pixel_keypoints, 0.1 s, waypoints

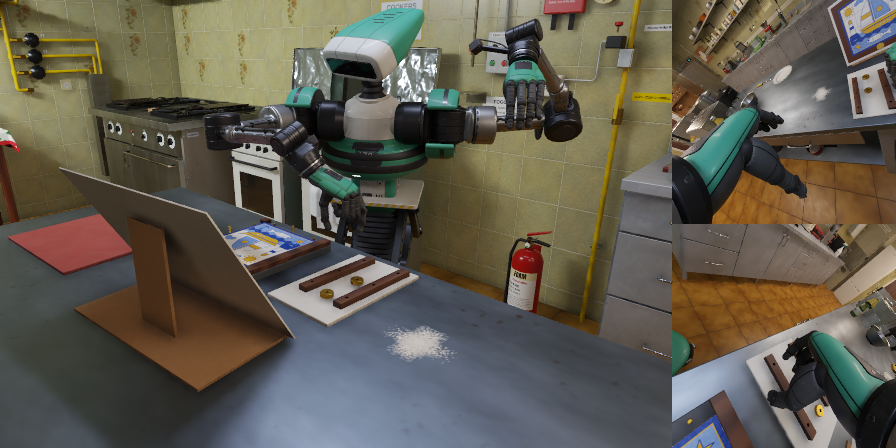R 18 4 1101, 5 94 33, 97 3 -25, 36, tips 15 11 124, 15 82 126, 6 43 74, -10 40 66, -21 39 59. L 370 -212 1062, -3 98 19, 26 -17 95, 96, tips 15 12 123, 21 -106 124, 4 -106 125, -13 -107 122, -28 -104 102. Base. Camera 468, -1 -94 -34

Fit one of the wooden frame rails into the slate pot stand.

R504422499493501500520502499t501500500i500500500m500500500r500500500l500500500 L680260497672349499675348499 B527585438
